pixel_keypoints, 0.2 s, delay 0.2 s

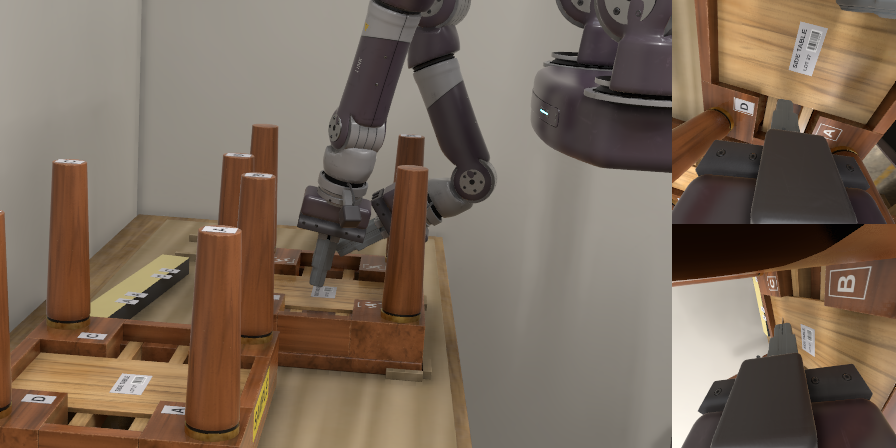R 13 33 1722, -86 44 24, 49 84 21, 0. L -25 73 1605, -24 90 36, 97 24 5, 0. Base. Camera 1391, 6 -97 -22

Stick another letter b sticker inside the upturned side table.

R624501524552533524556549523 L525441551512547555500542555 B500500500
